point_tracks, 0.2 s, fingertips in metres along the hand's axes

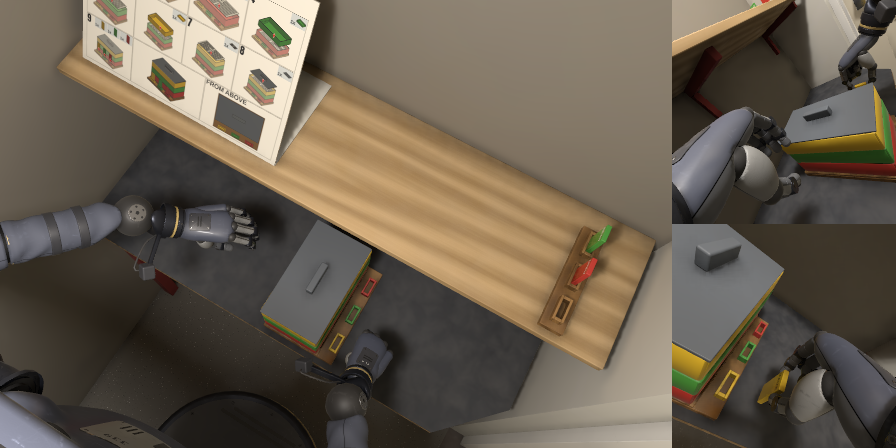R 52 266 1276, -4 22 97, 51 -83 21, 15, tips 15 26 124, 15 67 125, 7 45 63, -10 43 56, -22 42 51. L -194 43 1217, 38 31 87, -92 16 35, 37, tips 15 -21 124, 21 -73 125, 4 -73 125, -13 -73 122, -28 -75 109. Base. Camera 2115, 3 -35 -94
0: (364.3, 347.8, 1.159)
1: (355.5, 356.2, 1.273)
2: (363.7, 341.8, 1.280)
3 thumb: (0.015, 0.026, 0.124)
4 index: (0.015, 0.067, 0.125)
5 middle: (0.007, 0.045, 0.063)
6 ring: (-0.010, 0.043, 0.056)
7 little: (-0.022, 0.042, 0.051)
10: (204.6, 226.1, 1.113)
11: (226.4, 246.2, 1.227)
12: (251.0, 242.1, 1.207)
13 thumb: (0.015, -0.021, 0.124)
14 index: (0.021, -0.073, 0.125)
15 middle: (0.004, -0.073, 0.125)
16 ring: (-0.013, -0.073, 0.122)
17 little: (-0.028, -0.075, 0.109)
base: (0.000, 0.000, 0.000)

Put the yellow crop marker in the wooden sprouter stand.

0: (354.0, 342.1, 1.165)
1: (348.0, 348.1, 1.280)
2: (352.8, 339.8, 1.284)
3 thumb: (0.015, 0.035, 0.122)
4 index: (0.016, 0.058, 0.123)
7 little: (-0.021, 0.041, 0.051)
10: (204.3, 226.0, 1.112)
11: (226.1, 246.2, 1.227)
12: (250.7, 242.0, 1.207)
